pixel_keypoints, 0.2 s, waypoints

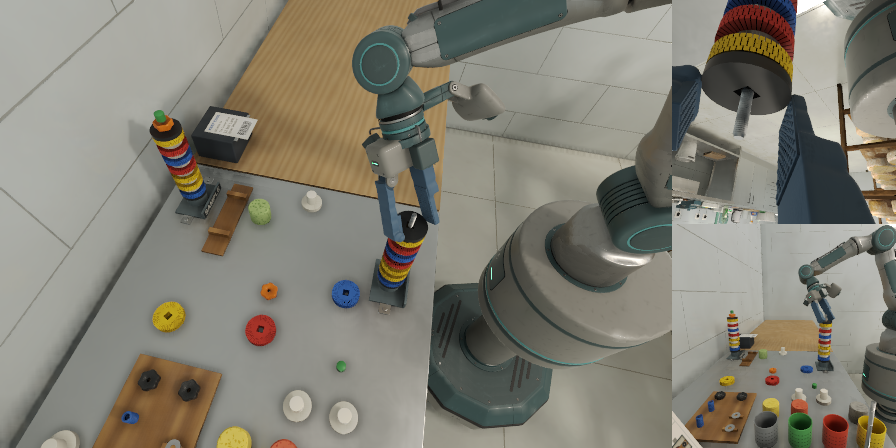R 149 -12 586, 34 83 45, 84 -48 25, 56. Camera 714, 4 -55 -83

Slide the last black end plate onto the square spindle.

R572387500568508497611469503
